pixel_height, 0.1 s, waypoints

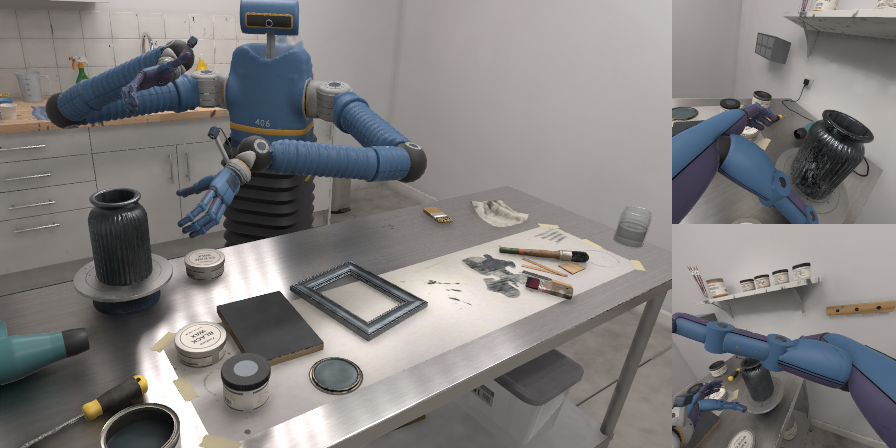R -407 284 1264, 43 55 -71, -80 -13 -59, 99, tips 130 -3 78, 23 111 142, 6 111 142, -11 112 137. L -321 459 1026, -82 50 -27, -31 0 95, 116, tips 16 50 122, 23 -135 125, 6 -135 125, -10 -136 120. Camera 647, 2 42 91, 100 -6 0

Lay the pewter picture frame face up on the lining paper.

R163105363500500500499t506502487 L175210189500500500500t500501499i500500500m500500500r500500500
